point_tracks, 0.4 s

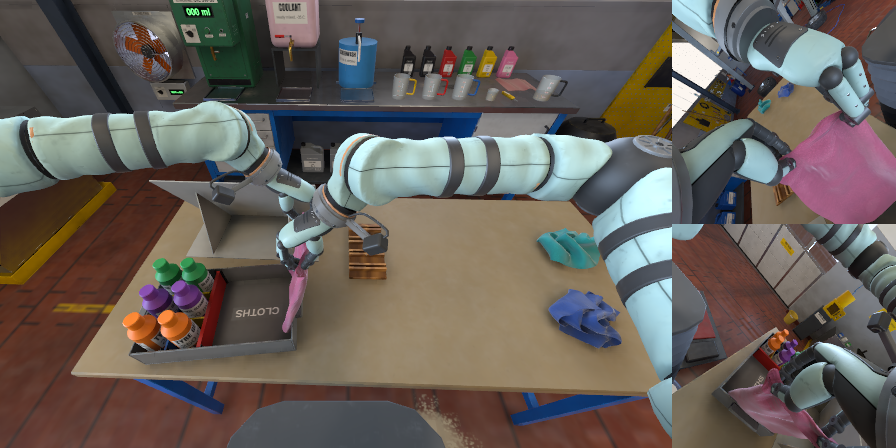R -55 67 424, -1 69 73, -100 4 -5, 0, tips 15 37 101, 17 51 105, 4 48 104. L -63 -3 488, 0 69 72, -100 4 -4, 0, tips 14 -39 101, 17 -50 106, 3 -49 105. Base. Head 0 45. Camera 1505, 0 -69 -72
0: (294.1, 211.2, 0.336)
1: (307.8, 263.0, 0.424)
2: (295.7, 263.5, 0.423)
3: (0.015, 0.037, 0.101)
4: (0.017, 0.051, 0.105)
5: (0.004, 0.048, 0.104)
10: (294.9, 168.6, 0.402)
11: (296.6, 221.9, 0.488)
12: (307.1, 221.5, 0.489)
13: (0.014, -0.039, 0.101)
14: (0.017, -0.050, 0.106)
15: (0.003, -0.049, 0.105)
base: (0.000, 0.000, 0.000)
head: (0.001, 0.785)

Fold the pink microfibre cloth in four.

0: (321.5, 232.4, 0.364)
1: (329.6, 277.0, 0.452)
2: (318.3, 277.5, 0.451)
3: (0.018, 0.063, 0.085)
4: (0.017, 0.026, 0.093)
5: (0.004, 0.037, 0.099)
10: (319.9, 188.2, 0.429)
11: (317.4, 235.4, 0.515)
12: (327.3, 235.0, 0.516)
13: (0.018, -0.064, 0.085)
14: (0.016, -0.024, 0.092)
15: (0.004, -0.037, 0.099)
